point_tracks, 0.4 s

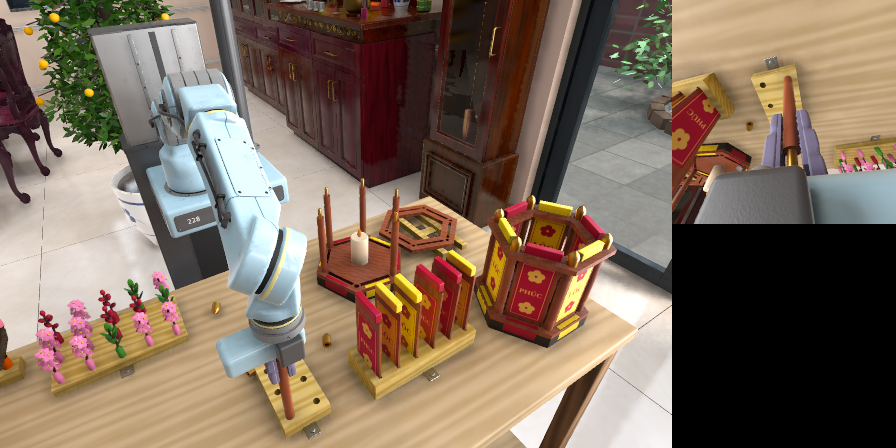R -69 200 562, 4 82 56, -87 31 -39, 13. Camera 615, -4 -82 -57
0: (274.2, 305.7, 0.495)
1: (295.9, 361.9, 0.569)
2: (274.1, 372.5, 0.556)

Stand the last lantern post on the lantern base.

0: (272.5, 293.6, 0.484)
1: (290.6, 354.4, 0.556)
2: (277.0, 360.9, 0.548)
